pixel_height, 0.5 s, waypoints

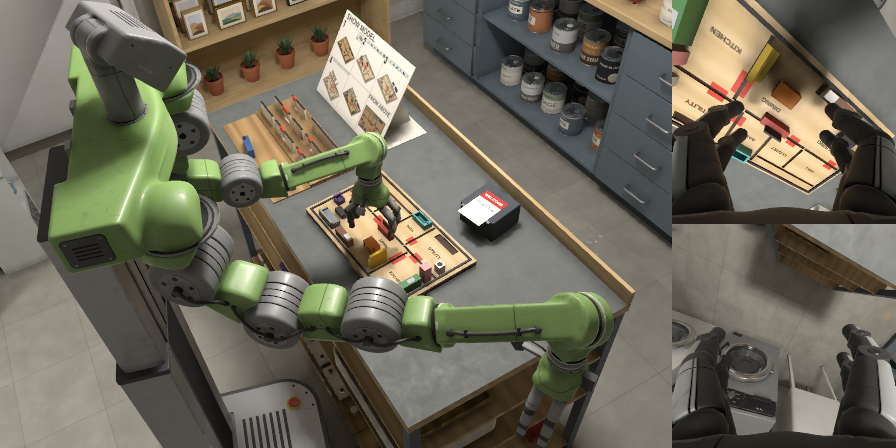R 271 1055 532, 0 100 0, 61 0 79, 126, tips 18 -74 147, 18 74 147, -18 74 147, -18 -74 147. L -22 1246 1157, 0 100 -1, -93 0 37, 91, tips 18 53 147, 18 -53 147, -18 -53 147, -18 53 147. Base. Camera 1353, -7 73 68, 100 10 0

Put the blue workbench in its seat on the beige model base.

R551401298500500500500 L348188104501437500501t500500500i500500500m500500500r500500500 B500500500
